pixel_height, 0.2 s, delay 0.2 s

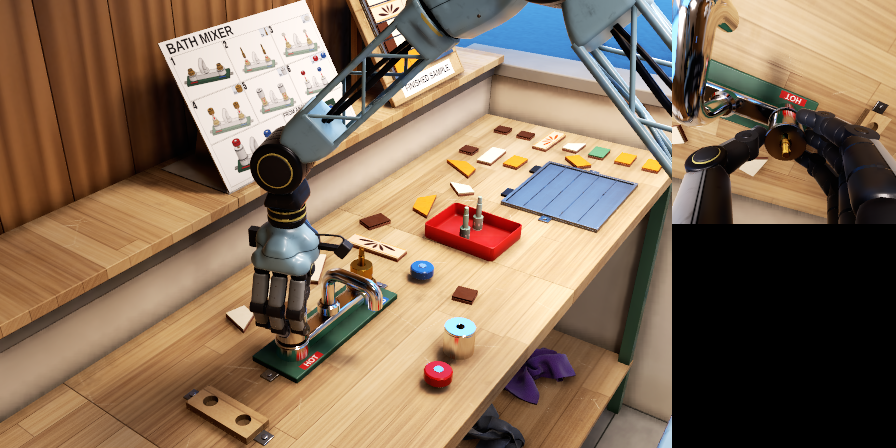R -84 727 995, -1 100 0, -31 0 -95, 46, tips 0 -34 176, 30 24 177, 0 36 179, -30 24 177. Camera 820, -1 49 87, 100 2 0

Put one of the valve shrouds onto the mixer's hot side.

R290312092500594500485t500510498i500501500m500486497r500500499
